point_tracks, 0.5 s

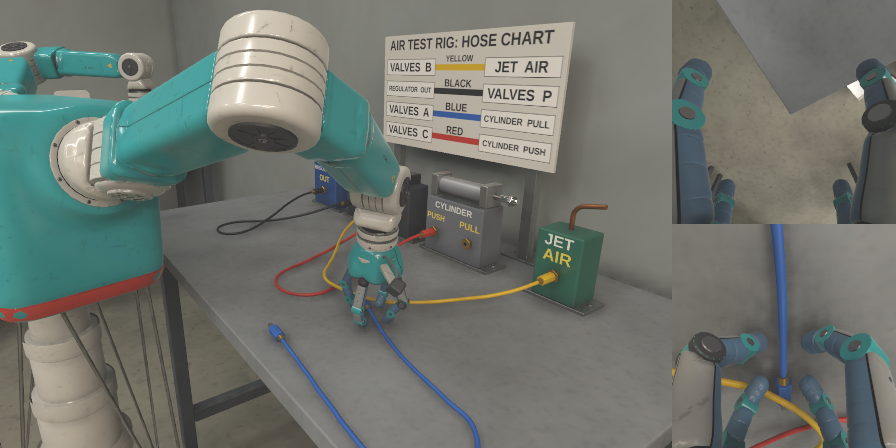R 57 137 767, -2 88 48, -86 -26 44, 40, tips 0 -26 123, 26 0 123, 0 27 123, -27 0 123. L -496 -191 1281, 1 95 32, 74 21 -64, 126, tips 0 73 123, 73 0 123, 0 -73 123, -73 0 123. Base. Camera 385, -1 -95 -31
0: (375.5, 244.4, 0.709)
1: (388.0, 315.9, 0.754)
2: (354.4, 303.0, 0.780)
3: (0.000, -0.026, 0.123)
4: (0.026, 0.000, 0.123)
5: (0.000, 0.027, 0.123)
6: (-0.027, 0.000, 0.123)
10: (141.0, 104.3, 1.243)
11: (161.3, 154.1, 1.235)
12: (134.0, 147.9, 1.328)
13: (0.000, 0.073, 0.123)
14: (0.073, 0.000, 0.123)
15: (0.000, -0.073, 0.123)
16: (-0.073, 0.000, 0.123)
base: (0.000, 0.000, 0.000)

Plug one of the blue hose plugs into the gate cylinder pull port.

0: (368.8, 239.5, 0.739)
1: (381.0, 308.5, 0.784)
2: (348.4, 296.0, 0.810)
3: (0.000, -0.027, 0.123)
4: (0.027, 0.000, 0.123)
6: (-0.026, 0.000, 0.123)
10: (141.5, 104.4, 1.244)
11: (161.6, 154.2, 1.235)
12: (134.4, 148.0, 1.328)
